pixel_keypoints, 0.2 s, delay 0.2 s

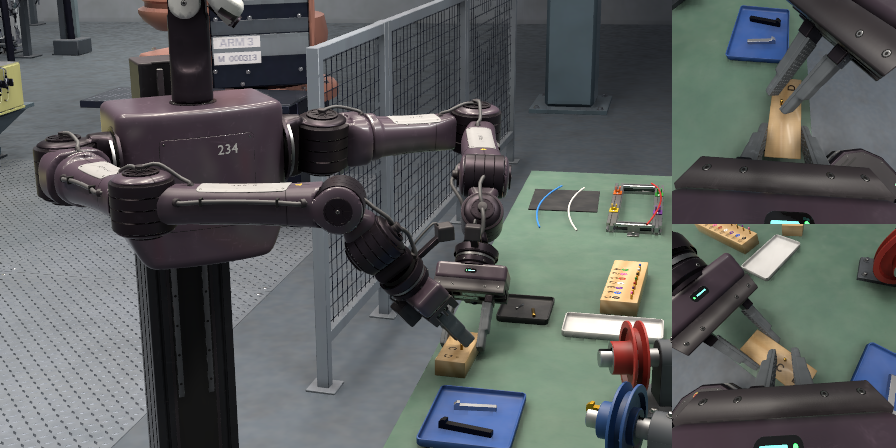R 184 163 1663, 63 64 44, 37 25 -90, 20. L 194 178 1712, -19 90 -39, -95 -6 31, 44. Camera 1526, -3 -96 -28

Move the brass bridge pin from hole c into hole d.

R575593501618661499627673503 L636569500608674501642679503
